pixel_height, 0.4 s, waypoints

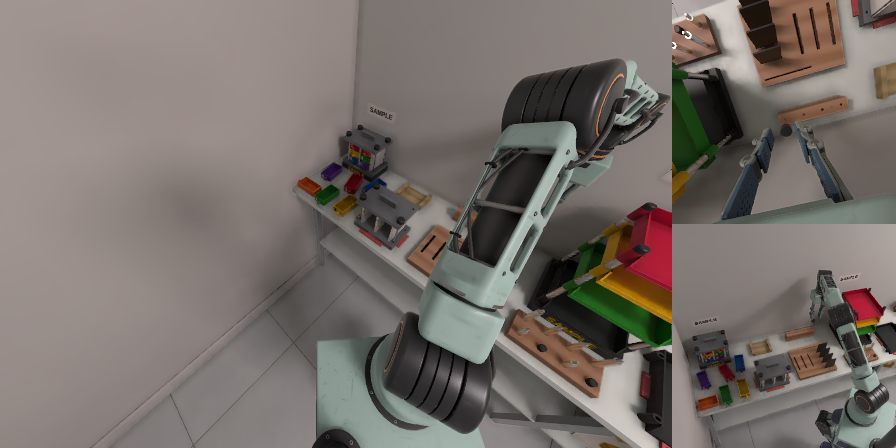R 574 479 448, 0 100 -1, -71 0 70, 38. Base. Camera 647, 0 78 63, 100 0 0

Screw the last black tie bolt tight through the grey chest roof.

R531206158500500499500 B500500500
